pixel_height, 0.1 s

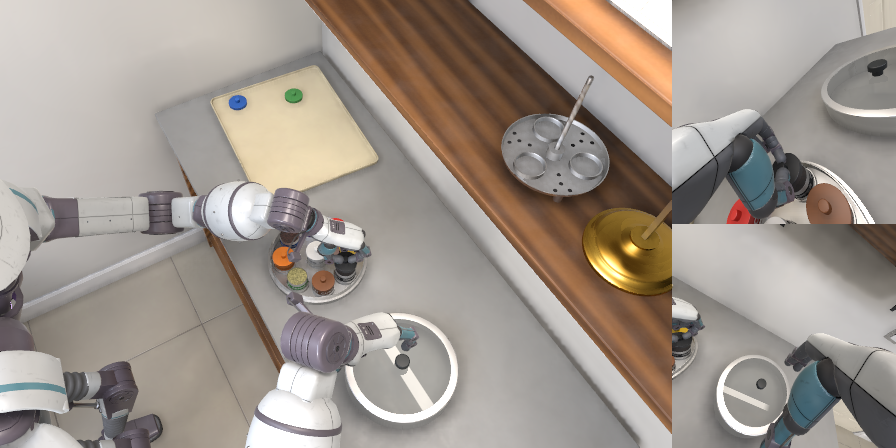R 62 1081 403, 0 100 0, 92 0 40, 119, tips 21 -14 152, 30 130 154, 6 130 155. L 23 1273 715, 7 100 1, -99 7 -11, 2, tips 24 -41 133, 27 -70 135, 9 -56 79. Base. Camera 1353, 0 84 54, 100 0 0

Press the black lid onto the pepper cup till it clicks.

R369351271 L346260075500500500498t501494498i501507497m500500500 B500500500
